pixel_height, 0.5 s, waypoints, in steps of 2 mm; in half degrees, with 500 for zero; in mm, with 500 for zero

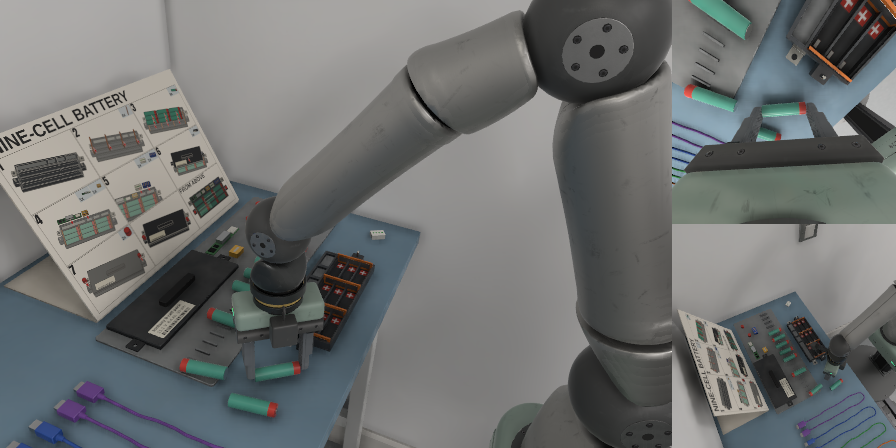R -40 549 487, 0 100 0, 96 0 29, 64. Camera 1379, 4 54 84, 100 -8 0

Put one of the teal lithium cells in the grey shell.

R289323431500459500490
